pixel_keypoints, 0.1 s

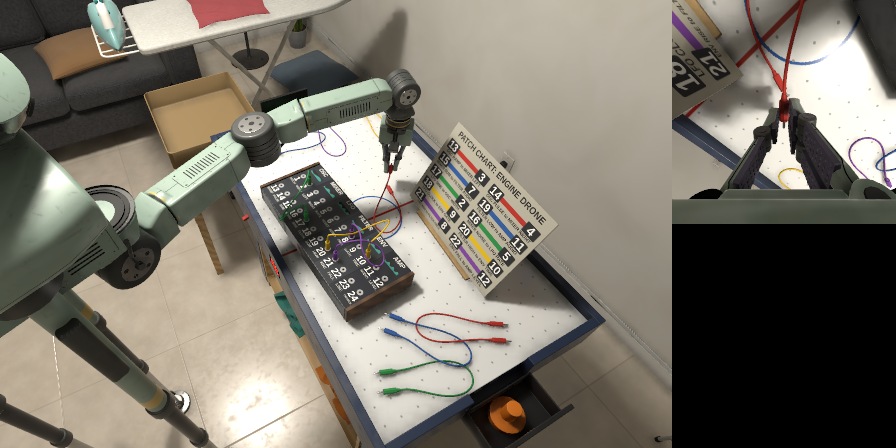R 156 -169 1185, 0 61 79, -98 -15 11, 11. Base. Camera 1660, 0 -63 -78

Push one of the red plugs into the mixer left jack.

R550351497549403498542402496 B500500500
